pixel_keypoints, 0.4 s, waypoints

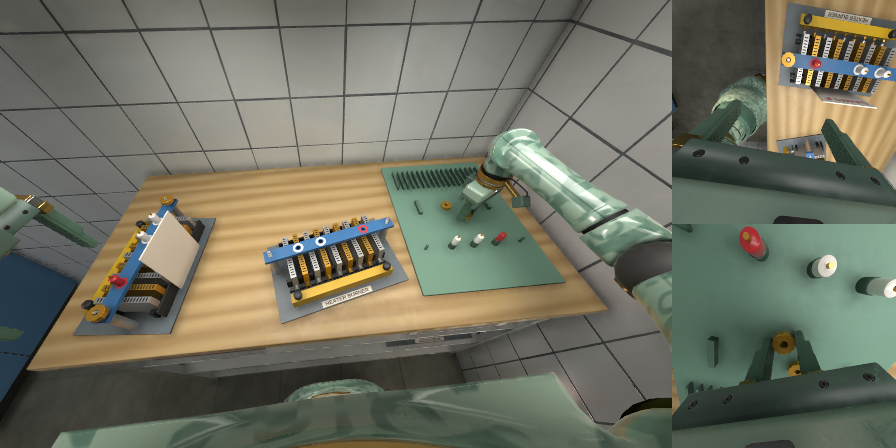R 367 -29 631, 0 61 79, -83 45 -34, 29. L -363 72 282, 0 60 80, 8 -80 60, 110. Base. Camera 516, 0 -61 -79

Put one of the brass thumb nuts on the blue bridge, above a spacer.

R618414332600471353595476366 L104498499 B500500500
